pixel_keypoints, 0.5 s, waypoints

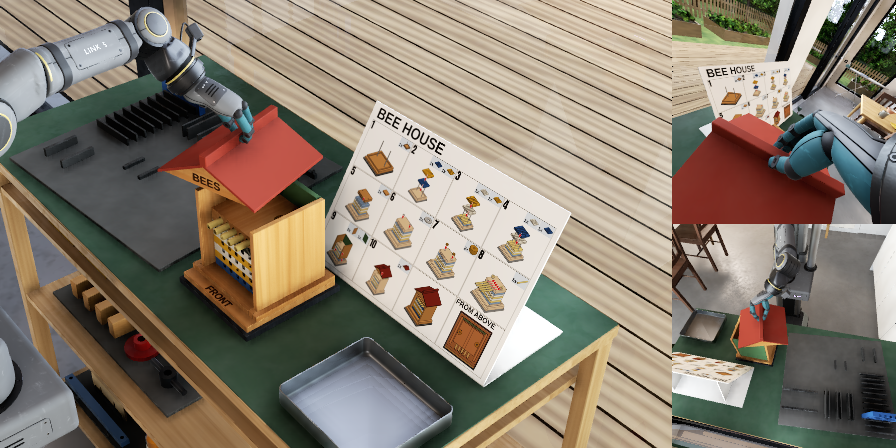R -153 -147 1588, 22 56 80, 80 37 -48, 8, tips 13 28 104, 18 48 105, 5 49 105. Base. Camera 1131, 1 -80 -60

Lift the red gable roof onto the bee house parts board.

R352242549355313546367313554t504530485i498478489m500489494 B500500500
